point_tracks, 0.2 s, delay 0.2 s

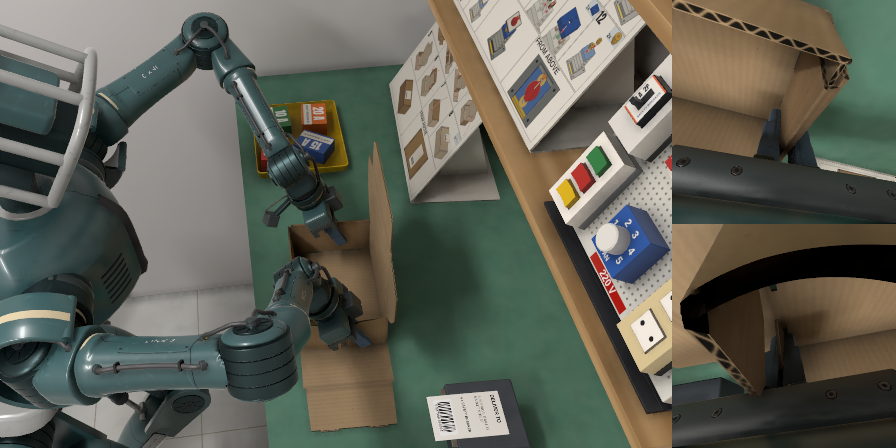R 47 201 1337, 52 54 66, -13 -72 69, 2. L 6 22 1480, 43 59 68, -15 -70 70, 10. Base. Camera 1946, 0 -69 -72
0: (325.7, 305.5, 1.258)
1: (362.8, 342.3, 1.330)
2: (360.8, 332.0, 1.345)
10: (310.1, 197.0, 1.398)
11: (336.9, 229.1, 1.491)
12: (339.3, 240.0, 1.470)
base: (0.000, 0.000, 0.000)

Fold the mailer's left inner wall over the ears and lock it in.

0: (324.5, 308.6, 1.264)
1: (363.1, 343.3, 1.336)
2: (361.2, 333.8, 1.350)
10: (312.6, 209.8, 1.431)
11: (338.4, 242.1, 1.522)
12: (339.7, 252.4, 1.502)
